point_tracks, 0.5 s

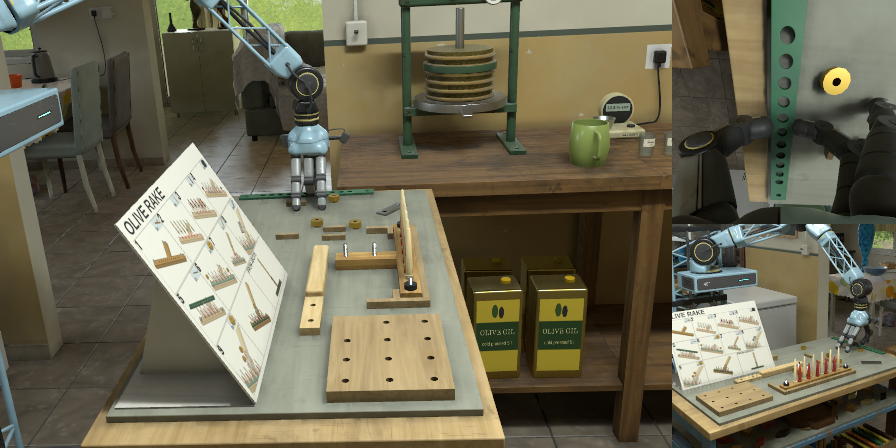R -60 -79 1813, 6 94 34, -3 34 -94, 22, tips 0 -25 159, 30 110 168, 0 20 160, -30 113 167. Base. Camera 565, -5 -94 -34
0: (307.8, 145.1, 1.772)
1: (311.5, 189.1, 1.833)
2: (310.5, 194.0, 1.793)
3: (0.000, -0.025, 0.159)
4: (0.030, 0.110, 0.168)
5: (0.000, 0.020, 0.160)
6: (-0.030, 0.113, 0.167)
base: (0.000, 0.000, 0.000)

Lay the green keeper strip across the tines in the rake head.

0: (307.0, 132.5, 1.760)
1: (310.6, 177.8, 1.815)
2: (309.9, 181.0, 1.790)
3: (0.000, -0.012, 0.152)
4: (0.030, 0.108, 0.170)
5: (0.000, 0.001, 0.150)
6: (-0.030, 0.116, 0.165)
